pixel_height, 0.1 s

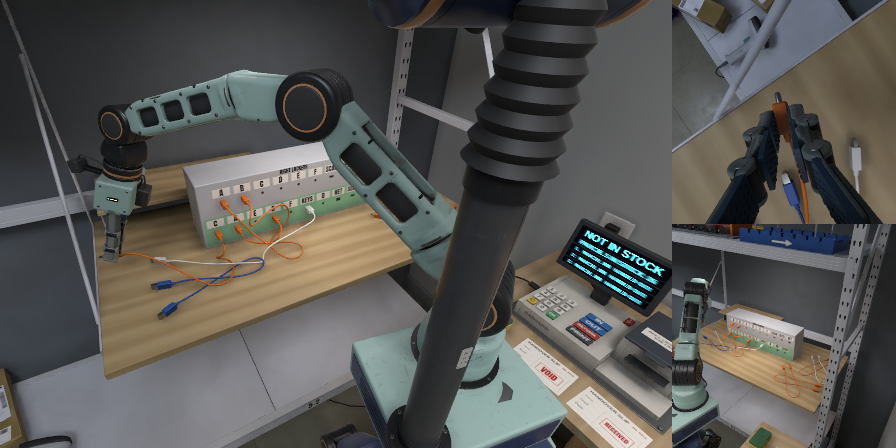R -444 485 600, -33 94 -7, -18 1 98, 12. Camera 583, 2 56 83, 100 -4 0

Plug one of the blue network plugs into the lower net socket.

R112246080501515500488
